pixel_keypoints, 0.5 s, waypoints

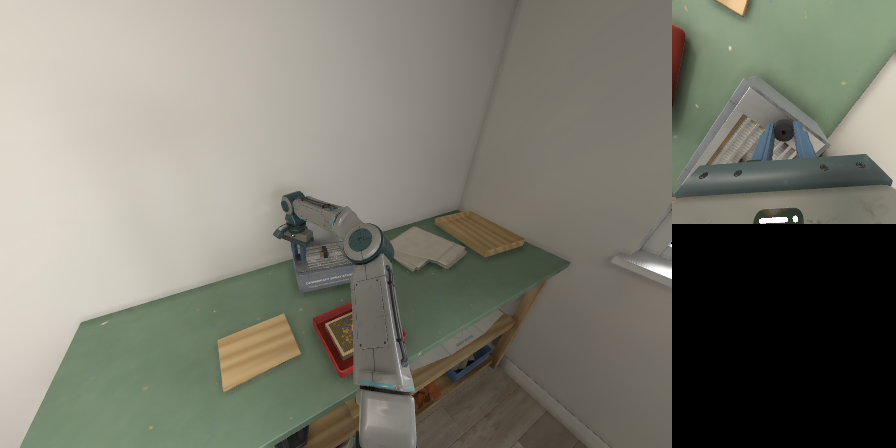R -140 123 906, 0 87 50, -87 -25 43, 26. Base. Camera 1532, 0 -87 -50

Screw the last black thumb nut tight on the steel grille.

R460506499462551494464542504 B500500500
